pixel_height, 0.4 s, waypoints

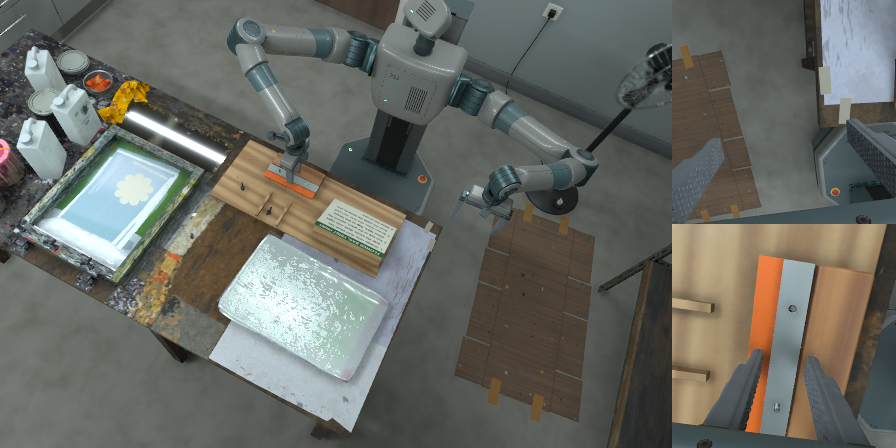R 9 1531 979, 0 100 0, 44 0 90, 43. L 599 1393 749, 0 100 0, -92 0 39, 128. Base. Camera 1579, 9 88 46, 99 -11 0

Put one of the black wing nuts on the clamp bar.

R286179076500448500477 L472221186500500500500 B500500500
